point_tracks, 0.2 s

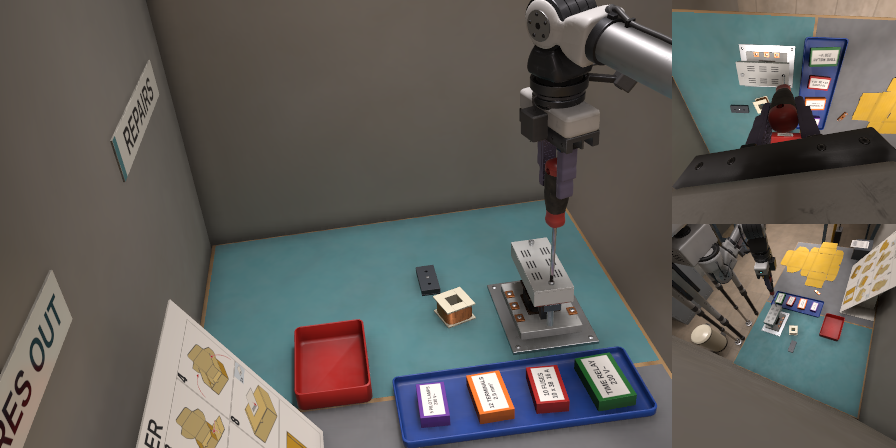R 294 -56 983, 13 83 54, 31 48 -82, 31. Base. Camera 785, -13 -84 -53
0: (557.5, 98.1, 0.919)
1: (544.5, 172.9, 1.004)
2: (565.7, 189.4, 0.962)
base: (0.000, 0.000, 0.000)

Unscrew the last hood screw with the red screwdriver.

0: (557.7, 102.2, 0.923)
1: (540.4, 181.3, 0.999)
2: (569.5, 188.4, 0.974)
